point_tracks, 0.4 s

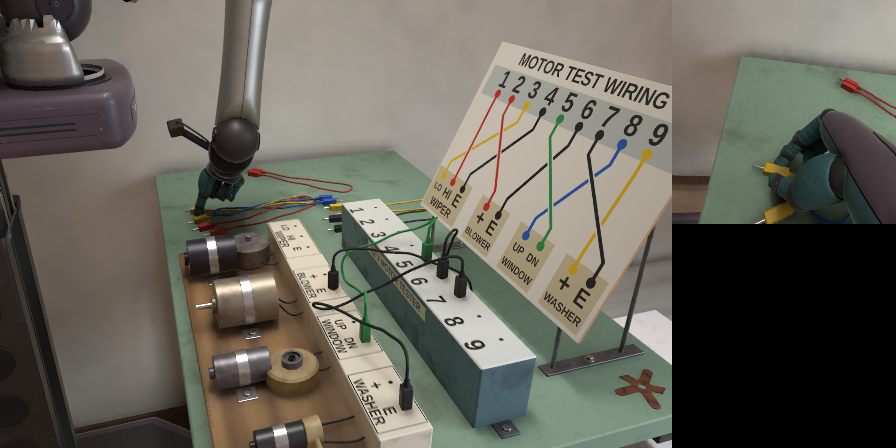R -267 -32 1170, -44 80 41, 3 -44 90, 0, tips 16 38 124, 17 59 126, 7 45 63, -10 42 56, -22 42 51. Base. Camera 489, 0 -90 -43
0: (221.4, 155.3, 1.121)
1: (198.0, 209.1, 1.161)
2: (200.4, 204.8, 1.179)
3: (0.016, 0.038, 0.124)
4: (0.017, 0.059, 0.126)
5: (0.007, 0.045, 0.063)
6: (-0.010, 0.042, 0.056)
7: (-0.022, 0.042, 0.051)
base: (0.000, 0.000, 0.000)

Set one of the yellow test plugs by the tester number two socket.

0: (221.6, 154.6, 1.109)
1: (197.9, 209.1, 1.148)
2: (200.3, 205.0, 1.166)
3: (0.017, 0.054, 0.118)
4: (0.020, 0.038, 0.118)
5: (0.006, 0.045, 0.063)
6: (-0.010, 0.044, 0.056)
7: (-0.021, 0.042, 0.051)
